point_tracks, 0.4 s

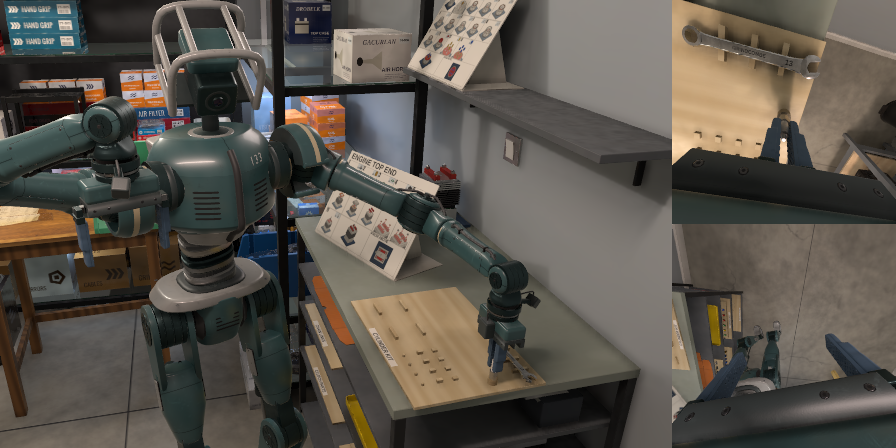R -333 40 970, -1 92 40, -82 22 -53, 110. L 341 299 1298, -2 92 39, 28 38 -88, 10. Base. Camera 842, 1 -92 -40
0: (117.1, 176.7, 0.923)
1: (166.1, 238.4, 1.005)
2: (84.7, 257.8, 0.936)
10: (501.6, 314.2, 1.251)
11: (498.0, 366.7, 1.284)
12: (490.7, 358.4, 1.311)
base: (0.000, 0.000, 0.000)

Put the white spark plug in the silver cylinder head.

10: (503.3, 301.7, 1.239)
11: (499.2, 354.6, 1.274)
12: (492.6, 347.3, 1.298)
